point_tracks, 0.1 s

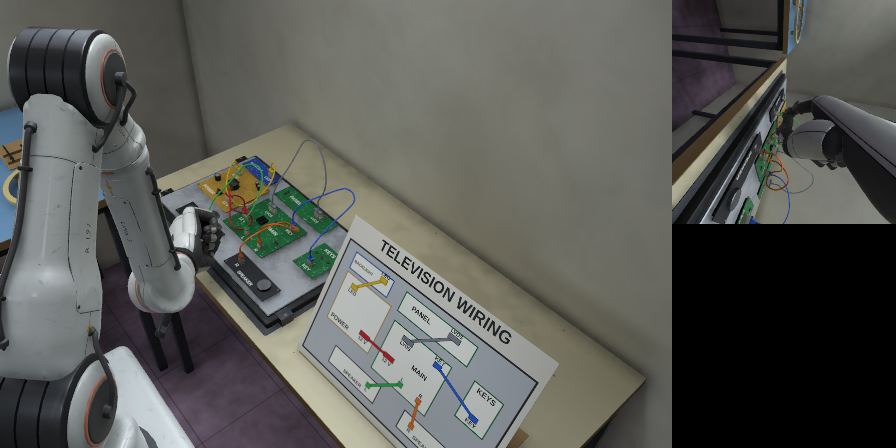R -223 49 1246, 61 1 79, -67 -53 52, 0, tips 47 111 134, 41 156 172, 8 57 91, -14 53 84, -31 53 77. Base. Camera 967, 0 -74 -67
0: (181.4, 248.1, 1.151)
1: (231.1, 249.2, 1.241)
2: (225.6, 244.0, 1.251)
3: (0.047, 0.111, 0.134)
4: (0.041, 0.156, 0.172)
5: (0.008, 0.057, 0.091)
6: (-0.014, 0.053, 0.084)
7: (-0.031, 0.053, 0.077)
base: (0.000, 0.000, 0.000)

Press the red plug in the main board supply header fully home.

0: (188.2, 232.8, 1.136)
1: (234.9, 237.4, 1.231)
2: (228.8, 232.7, 1.241)
3: (0.047, 0.112, 0.134)
